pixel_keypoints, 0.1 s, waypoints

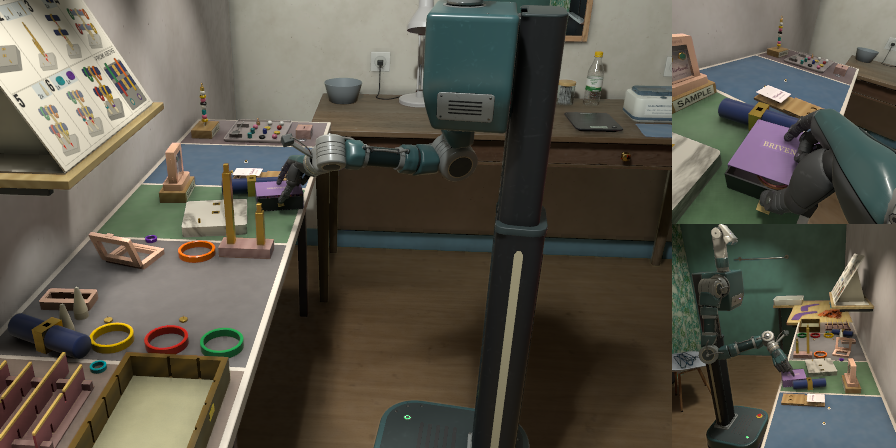R -141 -89 1752, -52 73 43, -14 -58 81, 48, tips 16 4 124, 15 90 125, 6 44 75, -10 40 66, -21 39 59. Base. Camera 707, 0 -91 -42

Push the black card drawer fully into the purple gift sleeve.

R468393503446457505444438501t500500500i499500500m500500499r500501500l500500500 B501500500
